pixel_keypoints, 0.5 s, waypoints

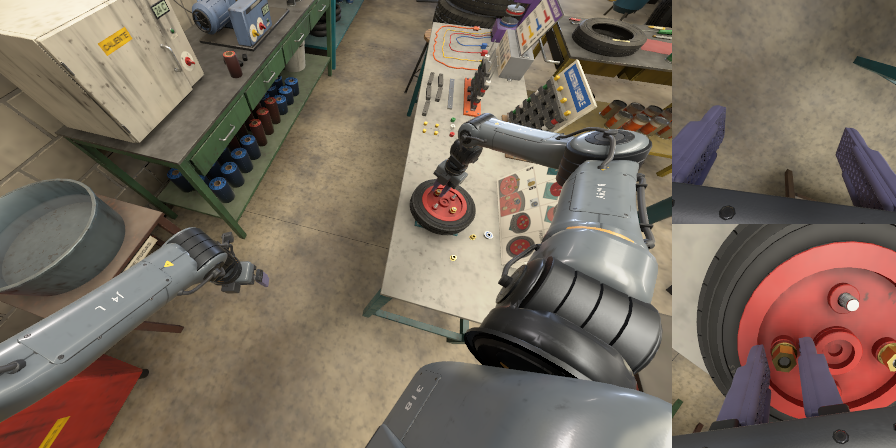R 409 -133 889, 0 47 88, 64 68 -36, 27. L -257 169 655, 3 45 89, 100 -3 -1, 94. Base. Camera 817, 0 -47 -88

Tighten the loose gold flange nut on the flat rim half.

R615418501596450488607447513 L393569500 B500500500
